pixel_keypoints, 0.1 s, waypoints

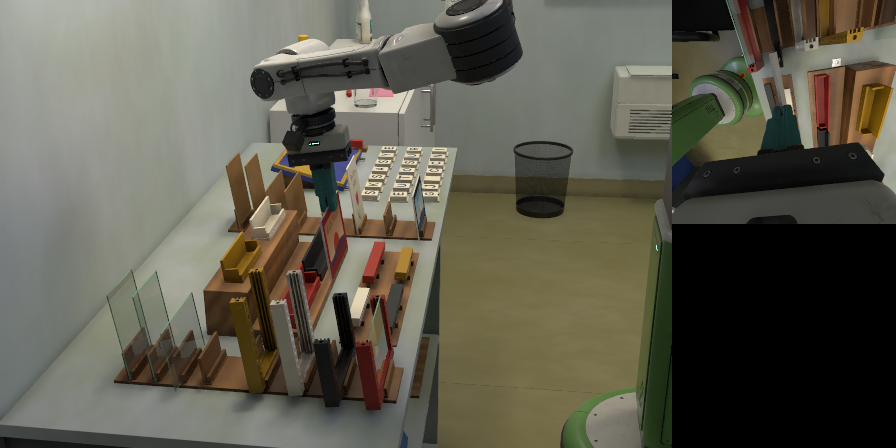R -12 -35 1520, 16 93 34, -97 9 22, 2. Base. Camera 778, -3 -93 -37

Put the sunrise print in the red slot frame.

R497374435518485436501488437 B500500500
